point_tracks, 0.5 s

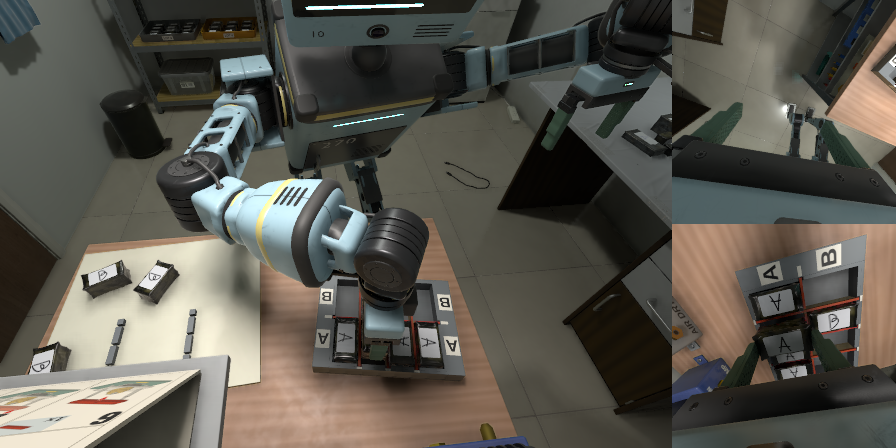R 64 164 525, 1 65 76, 6 -76 65, 73. L 433 -158 593, 0 65 76, -96 22 -19, 110. Base. Camera 595, 0 -65 -76
0: (382.9, 288.3, 0.434)
1: (375.6, 356.2, 0.495)
2: (374.5, 299.9, 0.555)
10: (620.1, 67.1, 0.502)
11: (546.3, 141.1, 0.581)
12: (605.9, 128.7, 0.605)
base: (0.000, 0.000, 0.000)

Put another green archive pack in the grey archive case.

0: (382.1, 300.4, 0.452)
1: (375.2, 362.1, 0.516)
2: (373.9, 307.6, 0.574)
10: (620.0, 67.1, 0.502)
11: (546.2, 141.1, 0.581)
12: (605.9, 128.7, 0.605)
